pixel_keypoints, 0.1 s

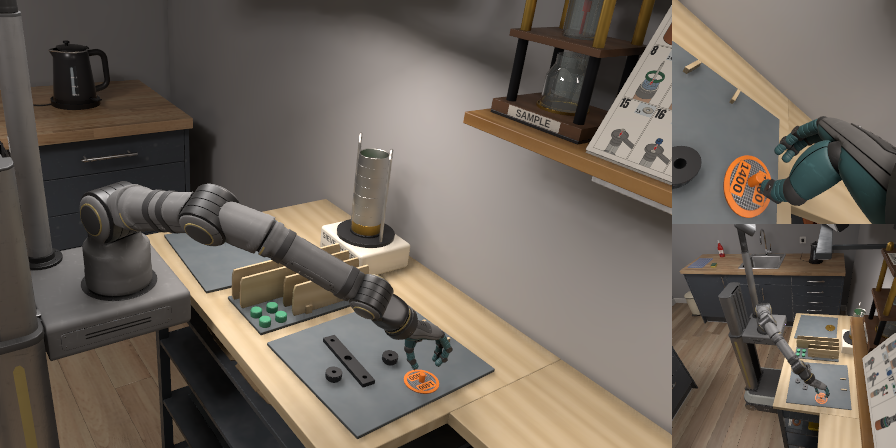R 174 266 1229, 7 88 47, 96 -19 20, 32, tips 13 17 104, 20 61 105, 6 61 105. Base. Camera 1663, 8 -89 -44

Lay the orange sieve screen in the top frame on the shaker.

R586633503577712504597705502t500505500i500495500m500496500 B500500500
